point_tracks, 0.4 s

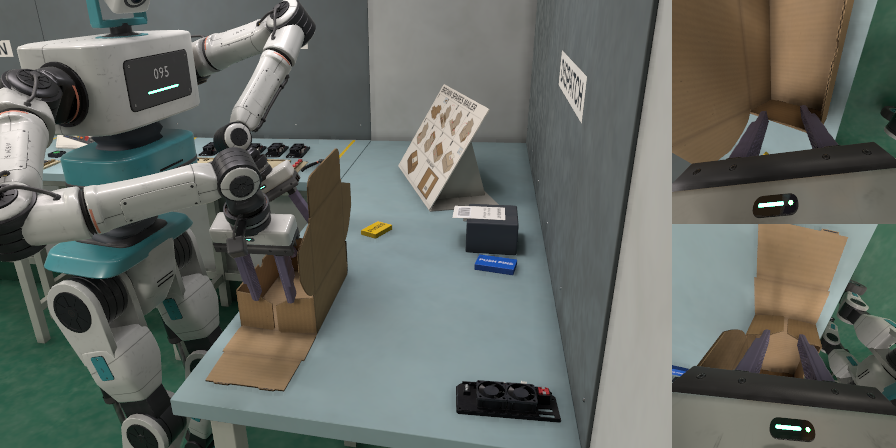R -108 119 987, 13 74 66, -97 -3 23, 52. L -63 39 1193, 54 79 30, -84 49 24, 61. Base. Camera 564, -5 -92 -38
0: (256.8, 242.2, 0.908)
1: (292.3, 292.9, 0.979)
2: (252.8, 290.3, 0.996)
10: (272.0, 195.4, 1.157)
11: (289.2, 250.6, 1.202)
12: (321.0, 232.1, 1.183)
base: (0.000, 0.000, 0.000)

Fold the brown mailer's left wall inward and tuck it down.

0: (256.3, 248.2, 0.913)
1: (290.9, 298.6, 0.984)
2: (251.7, 295.6, 1.001)
10: (273.2, 195.8, 1.164)
11: (290.1, 250.7, 1.209)
12: (321.7, 232.7, 1.188)
